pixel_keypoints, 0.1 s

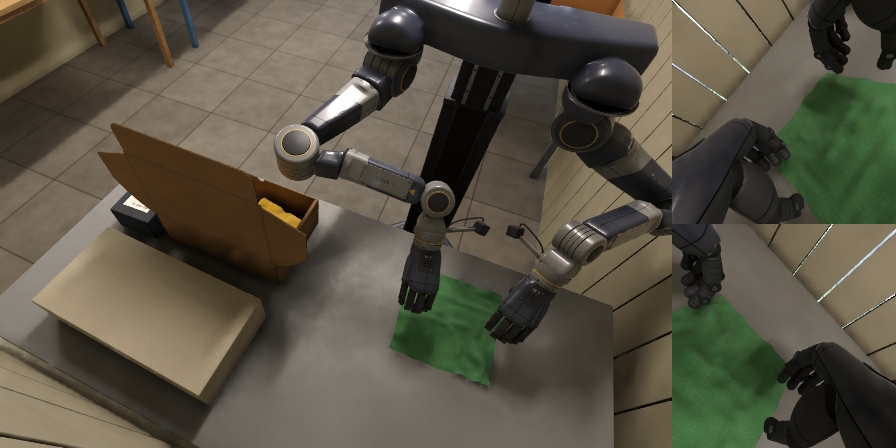R 194 162 854, -4 58 81, -16 80 -58, 42, tips 15 18 124, 21 76 125, 4 76 126, -13 76 122, -28 78 109. L 363 212 828, -3 58 81, 70 -57 44, 42, tips 15 -18 124, 21 -75 125, 4 -75 125, -13 -76 121, -28 -77 109. Base. Camera 1642, 4 -59 -81

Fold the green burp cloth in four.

R592564513582582514579621510t500500500i500500500m500500500r500500500l500500500 L681610505663626509651661501t500500500i500500500m500500500r500500500l500500500 B500500500
